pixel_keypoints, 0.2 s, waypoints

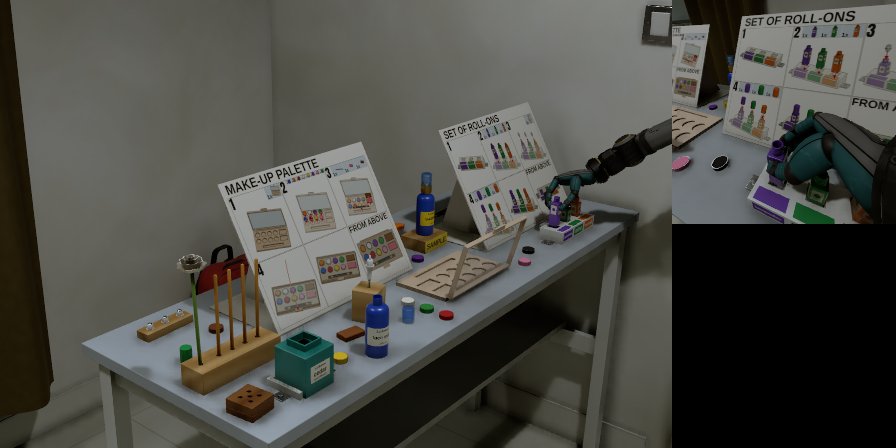R 525 -45 2043, -46 85 -25, -76 -23 60, 16, tips 12 24 104, 17 53 105, 4 53 105. Base. Camera 739, 0 -94 -34

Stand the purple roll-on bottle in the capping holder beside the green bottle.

R735419504720483506713480501t502515495i500489496m500495498 B500500500
